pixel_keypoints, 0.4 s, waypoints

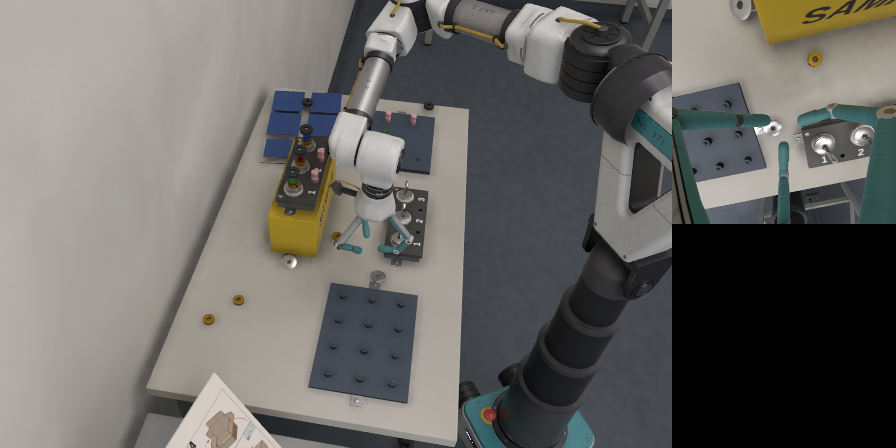R 69 61 1320, -5 63 77, 79 -45 42, 40, tips 0 -26 167, 23 13 167, -23 13 167. Base. Camera 1063, 2 -67 -74

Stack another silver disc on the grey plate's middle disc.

R528502502513561504532545501t500501499i499500500m500500500 B500500500
